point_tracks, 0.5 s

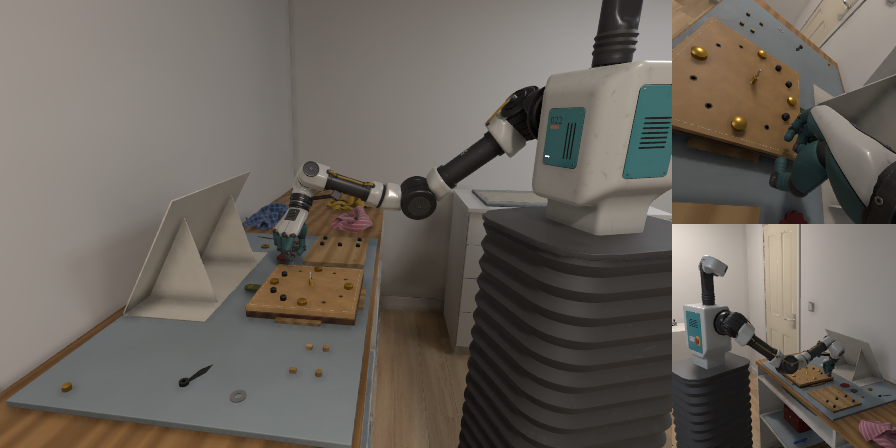R -112 96 1013, 0 96 28, -40 25 -88, 14, tips 18 27 106, 17 69 111, 7 43 75, -10 40 66, -21 39 59. Base. Camera 434, 0 -96 -28
0: (293.0, 215.6, 0.980)
1: (297.3, 255.6, 1.028)
2: (291.2, 259.8, 0.998)
3: (0.018, 0.027, 0.106)
4: (0.017, 0.069, 0.111)
5: (0.007, 0.043, 0.075)
6: (-0.010, 0.040, 0.066)
7: (-0.021, 0.039, 0.059)
base: (0.000, 0.000, 0.000)

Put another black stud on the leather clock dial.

0: (312.7, 203.3, 1.117)
1: (316.5, 239.2, 1.164)
2: (310.0, 242.1, 1.137)
3: (0.018, 0.026, 0.106)
4: (0.017, 0.068, 0.109)
6: (-0.010, 0.041, 0.066)
